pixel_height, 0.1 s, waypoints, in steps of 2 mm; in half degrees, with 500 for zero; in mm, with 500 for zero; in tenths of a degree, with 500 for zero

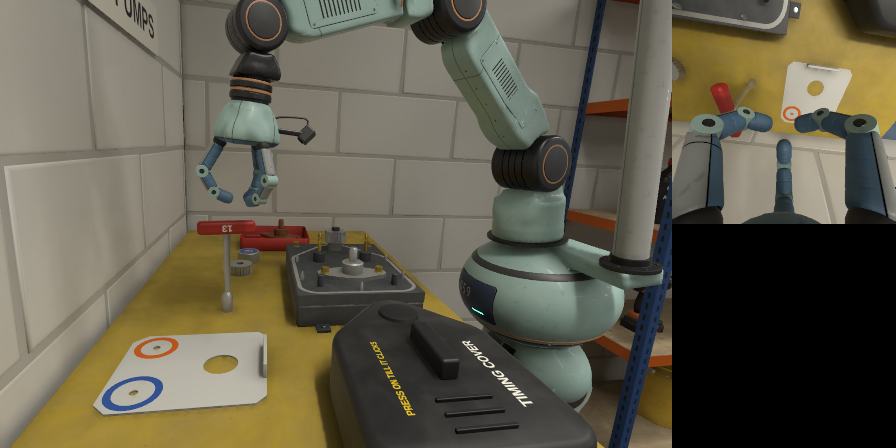R -139 95 569, -8 100 -1, -20 -2 -98, 27, tips 0 -23 133, 18 11 132, -18 11 133. Base. Camera 1161, 1 21 98, 100 -5 0

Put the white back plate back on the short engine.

R257218529493547504499t500502500i500500500m500500500 B500500500
